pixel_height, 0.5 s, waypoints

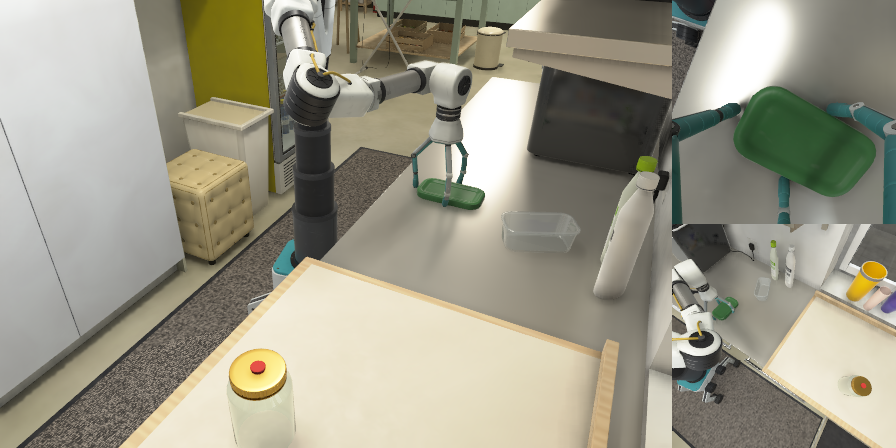R 273 686 1231, 0 100 0, 88 0 -47, 119, tips 0 -66 199, 56 33 199, -57 33 199. Base. Camera 698, 0 54 84, 100 1 0

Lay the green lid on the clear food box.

R439187017500500500473t500528499i466480497m535480498 B500500500
